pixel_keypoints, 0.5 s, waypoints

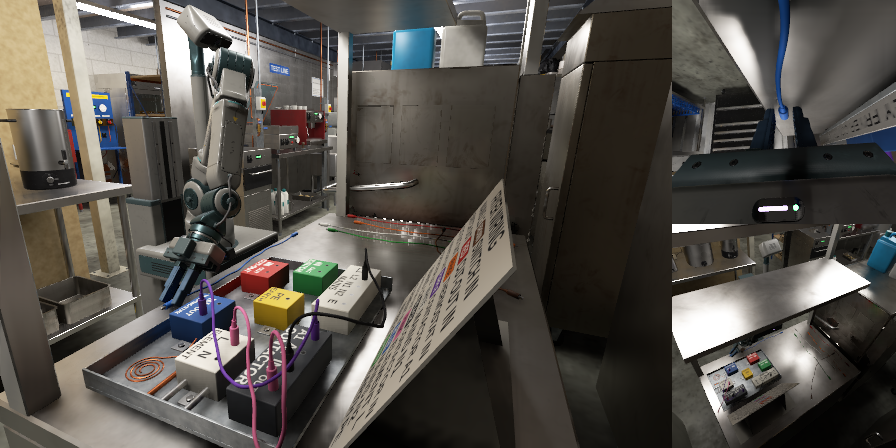R -322 146 713, -29 85 -43, 92 12 -38, 22. Base. Camera 356, 1 -96 -28

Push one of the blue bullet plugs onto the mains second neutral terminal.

R364531501333609495341612507 B500500500
